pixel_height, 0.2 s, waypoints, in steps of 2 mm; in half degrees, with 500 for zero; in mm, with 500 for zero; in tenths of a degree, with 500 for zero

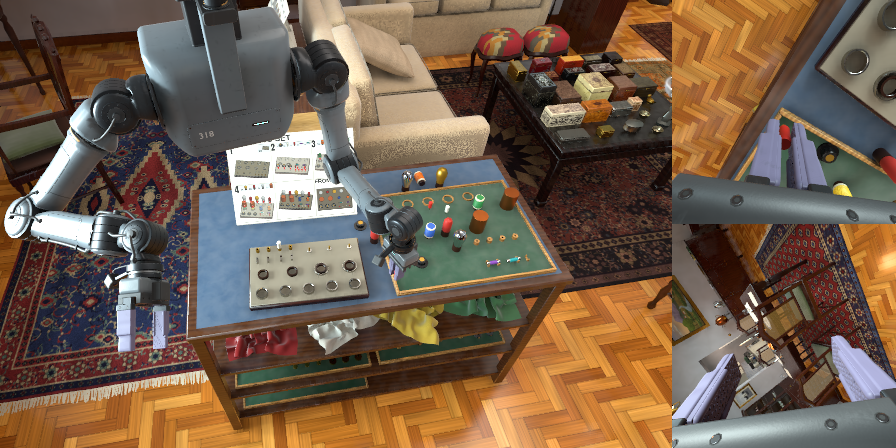R -365 825 420, 9 47 -88, 23 85 48, 94. L 175 1073 765, 0 100 0, -52 0 85, 13. Base. Camera 2030, 0 75 66, 100 0 0

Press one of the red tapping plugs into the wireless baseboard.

R144342603 L377274478500505500496 B500500500
